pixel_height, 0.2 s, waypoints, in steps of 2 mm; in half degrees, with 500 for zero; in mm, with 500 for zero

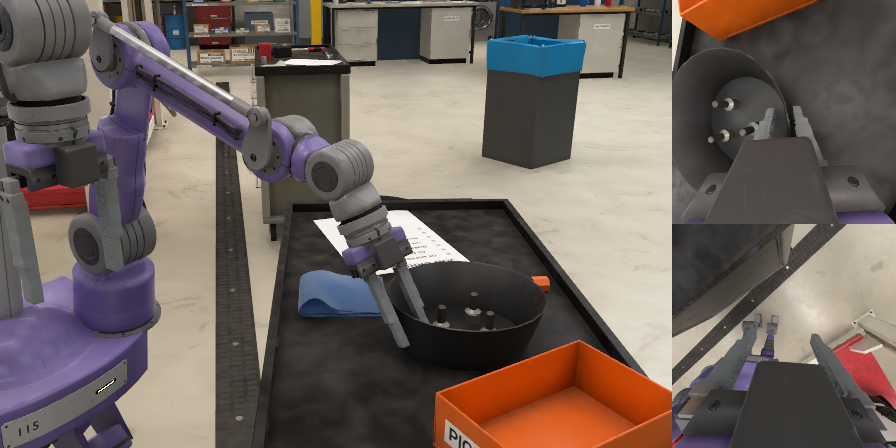R -260 285 625, 0 100 0, -59 0 -81, 80. L 99 465 822, 40 88 -25, -86 27 -44, 26. Camera 1448, 0 35 94, 100 1 0

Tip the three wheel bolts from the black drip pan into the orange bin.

R074272582 L412332490
